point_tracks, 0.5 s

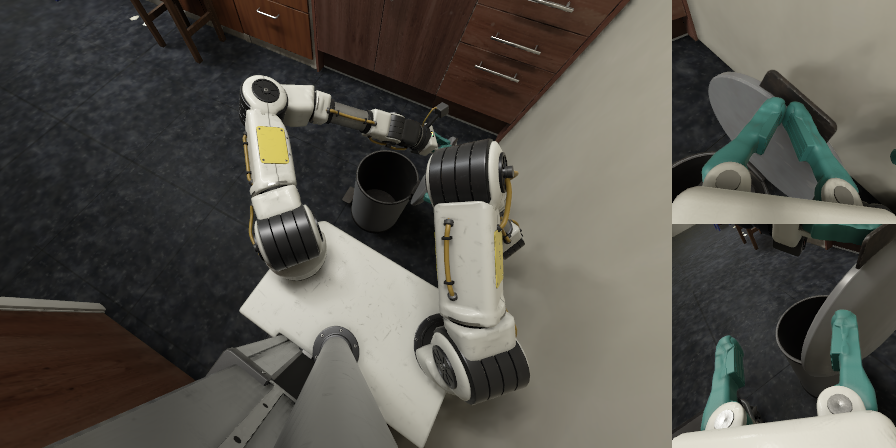R 282 -89 666, -50 -67 54, 86 -46 22, 72. L 315 -224 708, 90 8 43, 8 93 -36, 0. Camera 1187, 0 -36 -93
0: (475.5, 219.6, 0.600)
1: (426.2, 197.5, 0.656)
2: (452.4, 182.7, 0.676)
10: (412.6, 135.1, 0.657)
11: (445.4, 147.8, 0.705)
12: (443.7, 142.1, 0.712)

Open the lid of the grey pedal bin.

0: (475.4, 219.6, 0.601)
1: (426.2, 197.5, 0.656)
2: (452.3, 182.7, 0.676)
10: (409.6, 134.8, 0.656)
11: (444.6, 153.1, 0.696)
12: (439.6, 136.0, 0.717)
